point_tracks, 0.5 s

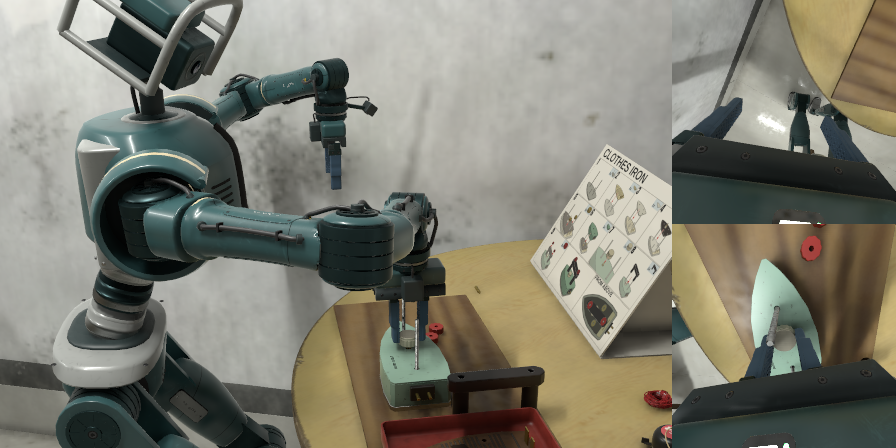R 118 177 1249, 4 94 35, 99 -7 9, 31. L -6 -102 1602, 3 94 35, 10 35 -93, 110. Base. Camera 1467, -4 -94 -35
0: (407.1, 264.2, 1.208)
1: (391.9, 333.2, 1.247)
2: (422.9, 330.5, 1.251)
10: (330.3, 117.5, 1.560)
11: (335.5, 183.2, 1.541)
12: (329.2, 165.4, 1.662)
base: (0.000, 0.000, 0.000)

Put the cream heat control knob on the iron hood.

0: (408.6, 264.6, 1.206)
1: (402.6, 332.8, 1.247)
2: (414.8, 331.8, 1.248)
10: (330.2, 117.6, 1.560)
11: (335.4, 183.4, 1.541)
12: (329.2, 165.5, 1.662)
